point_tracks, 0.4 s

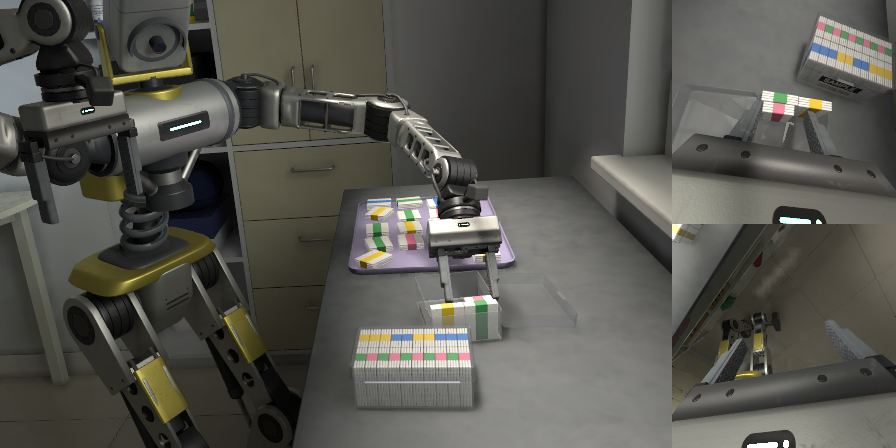R -293 -31 805, 8 94 33, -57 31 -76, 110. L 207 107 1019, 5 90 -43, -100 8 5, 58. Base. Camera 518, -8 -94 -33
0: (71.5, 97.3, 0.765)
1: (135.5, 182.5, 0.854)
2: (44.2, 213.3, 0.755)
10: (460.2, 222.6, 1.071)
11: (444.8, 295.0, 1.021)
12: (496.3, 291.2, 1.018)
base: (0.000, 0.000, 0.000)

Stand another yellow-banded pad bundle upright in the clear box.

10: (460.1, 219.1, 1.069)
11: (444.8, 291.5, 1.019)
12: (496.3, 287.7, 1.016)
